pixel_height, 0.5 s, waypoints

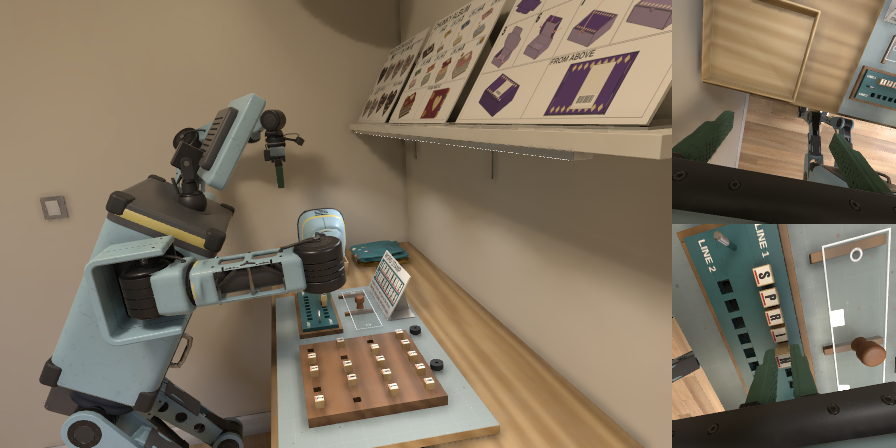R -73 476 1115, -1 100 0, 99 1 14, 16. L -208 202 1472, 0 100 0, 16 0 -99, 110. Base. Camera 554, -2 24 97, 100 8 0

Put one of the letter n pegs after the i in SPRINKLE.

R323300058500500500516 L280181352 B500500500
